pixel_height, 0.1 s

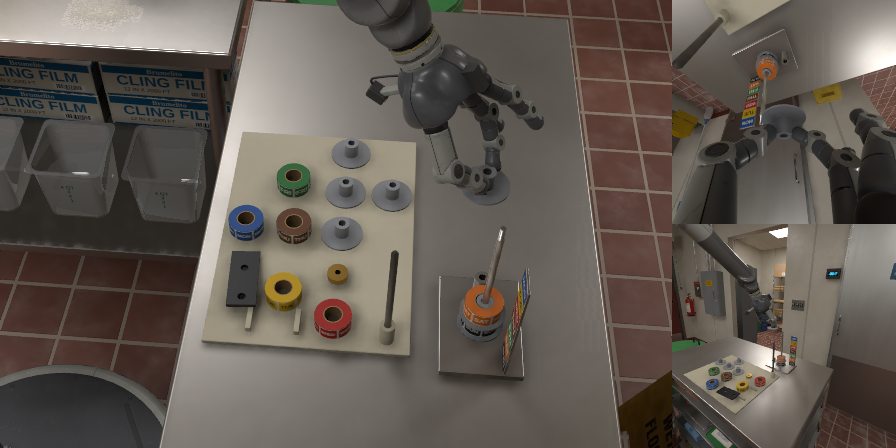R 196 855 776, 50 83 -23, 49 -6 87, 18, tips 0 -22 176, 30 94 176, 0 20 178, -30 95 176. Base. Camera 1137, 1 78 62, 100 -1 0

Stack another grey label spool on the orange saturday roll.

R497188288500500500485t500508497i500500500m500487495r500500500 B500500500
